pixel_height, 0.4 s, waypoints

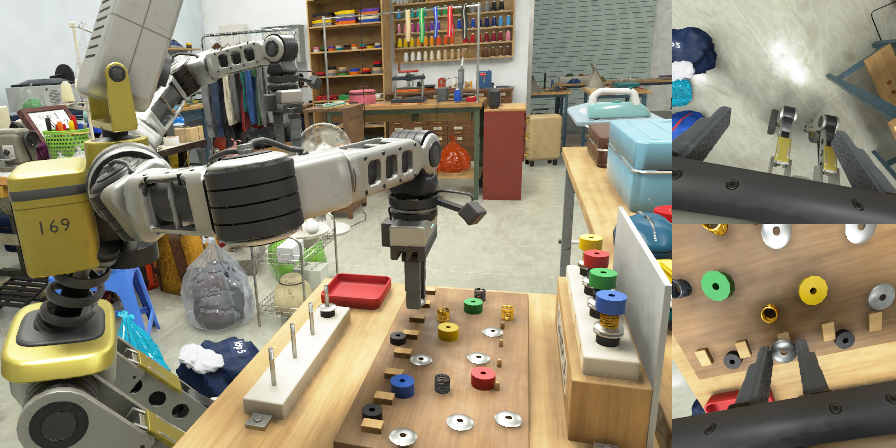R 98 327 745, 0 100 0, -31 0 -95, 27. L -119 165 1263, 0 100 0, 38 0 -92, 110. Base. Camera 377, -2 27 96, 100 6 0

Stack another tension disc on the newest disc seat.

R364264099500500500473 L287143212 B500500500
